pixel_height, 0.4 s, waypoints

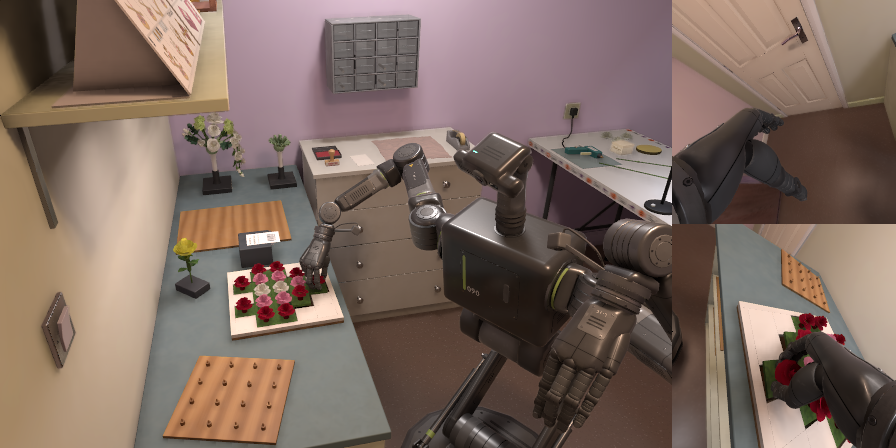R -76 933 1336, -1 100 0, -47 0 -88, 20, tips 17 27 123, 24 61 124, 6 63 123, -10 43 57, -22 41 52. L 304 553 523, 0 100 0, 74 0 67, 96, tips 15 12 123, 21 -106 124, 4 -106 125, -13 -107 122, -28 -104 102. Base. Camera 973, -1 48 88, 100 3 0

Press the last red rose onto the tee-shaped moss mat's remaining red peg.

R318284034500502499483t500524492i498492497m499488496r500499500l500500500 L564389420501500500500 B500500500
